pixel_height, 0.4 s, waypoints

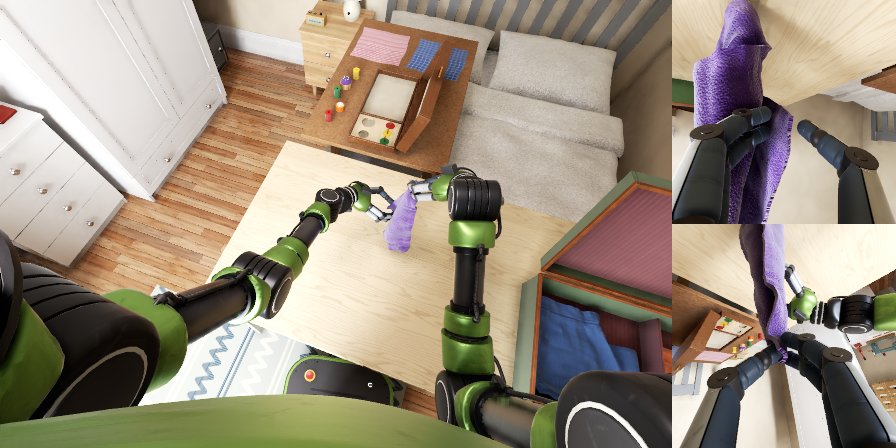R 198 650 445, -44 75 49, -82 -11 -56, 0, tips 0 -9 146, 12 5 148, -12 5 147. L 170 865 514, 86 51 -3, 4 0 100, 28, tips 0 23 146, 12 -22 147, -12 -22 147. Base. Head 8 62. Camera 1029, 0 88 47, 100 0 0

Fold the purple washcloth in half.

R416186379t500531480i500474485m500476486 L389207164500500500501t500500500i500500501m500500500 B500500500
